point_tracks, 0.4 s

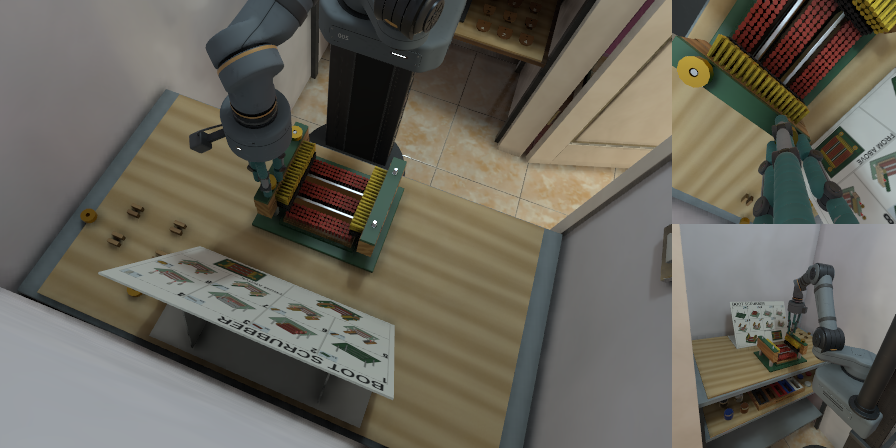R -125 -80 784, -6 41 91, 88 45 -15, 27. Base. Camera 838, 5 -41 -91
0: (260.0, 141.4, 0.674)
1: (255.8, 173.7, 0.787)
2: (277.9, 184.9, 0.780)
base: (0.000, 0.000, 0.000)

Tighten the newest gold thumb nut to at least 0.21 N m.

0: (259.9, 141.5, 0.674)
1: (252.3, 171.9, 0.788)
2: (281.4, 186.9, 0.779)
